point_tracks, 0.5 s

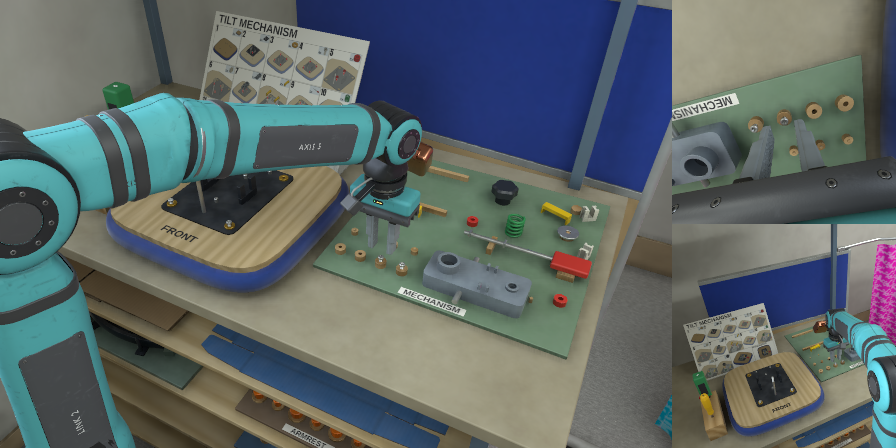R 83 34 1035, 1 78 62, -87 -31 40, 26. Base. Camera 739, -1 -78 -63
0: (384.1, 187.2, 0.961)
1: (392.8, 246.3, 1.026)
2: (369.7, 238.1, 1.045)
base: (0.000, 0.000, 0.000)

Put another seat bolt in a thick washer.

0: (382.6, 199.1, 0.975)
1: (391.6, 256.4, 1.041)
2: (368.9, 248.2, 1.060)
base: (0.000, 0.000, 0.001)
